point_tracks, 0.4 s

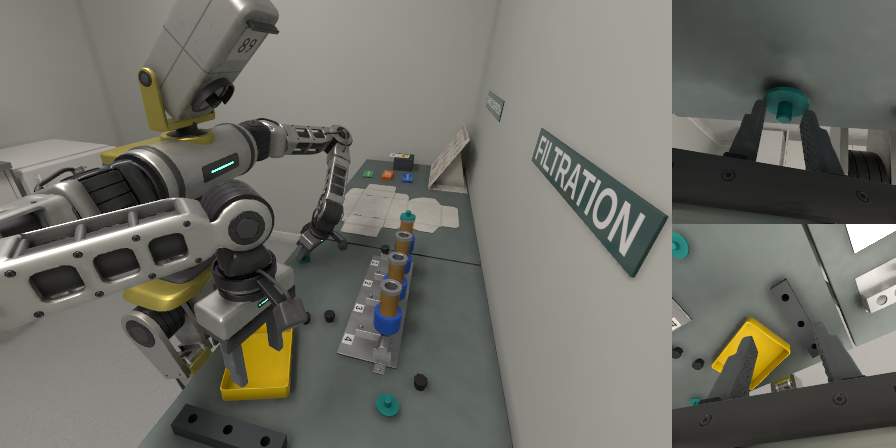R -103 176 416, -1 89 46, -54 38 -75, 55. L -105 100 1024, -43 64 64, -54 38 -75, 34. Base. Camera 594, 1 -89 -46
0: (246.4, 283.5, 0.361)
1: (276.7, 337.4, 0.445)
2: (235.1, 377.3, 0.388)
10: (317.5, 230.8, 0.947)
11: (297.5, 257.6, 1.004)
12: (307.8, 250.0, 1.044)
base: (0.000, 0.000, 0.000)

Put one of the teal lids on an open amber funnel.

10: (317.6, 230.7, 0.947)
11: (299.6, 256.2, 1.011)
12: (306.0, 251.3, 1.036)
